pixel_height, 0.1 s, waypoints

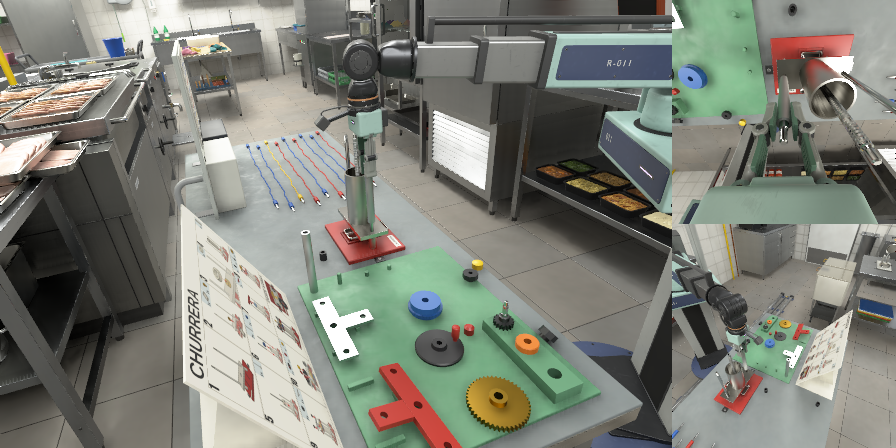R 39 346 858, 1 100 0, -31 0 95, 17. Base. Camera 568, -5 49 87, 100 9 0

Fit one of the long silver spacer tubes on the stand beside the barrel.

R368176202499500501483 B500500500
